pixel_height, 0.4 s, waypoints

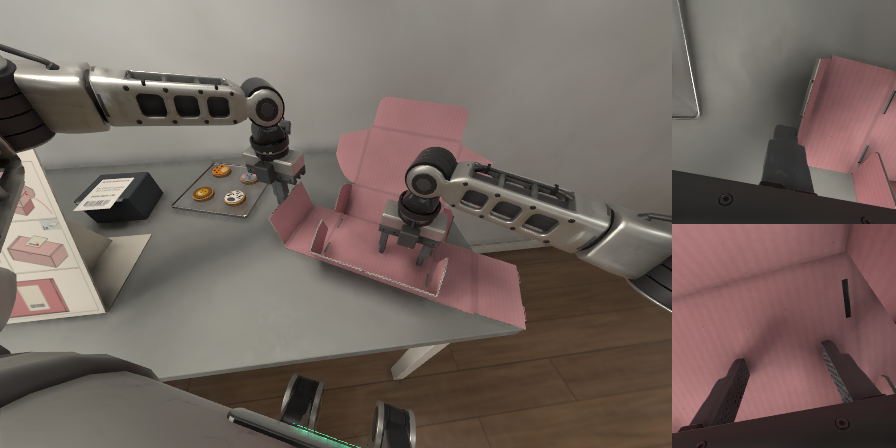R 143 404 285, 0 100 0, 92 0 -40, 72. L -123 344 393, -1 100 0, 92 1 -38, 0. Base. Head 15 48. Camera 419, 0 74 68, 100 0 0

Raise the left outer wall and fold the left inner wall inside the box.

R402249024499499500501 L270203048500500499500 B500500500
